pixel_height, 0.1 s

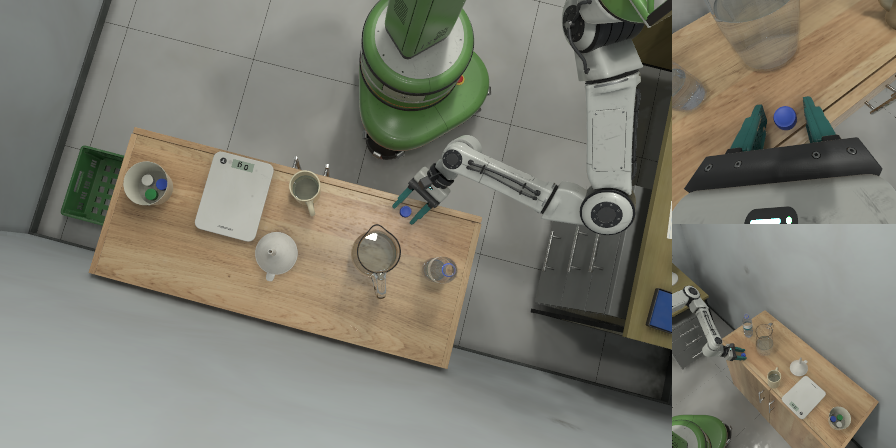R 184 1282 155, -55 60 -58, -72 0 69, 53. Camera 1302, 0 100 9, 100 0 0

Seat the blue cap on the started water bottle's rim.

R405211021500500500496
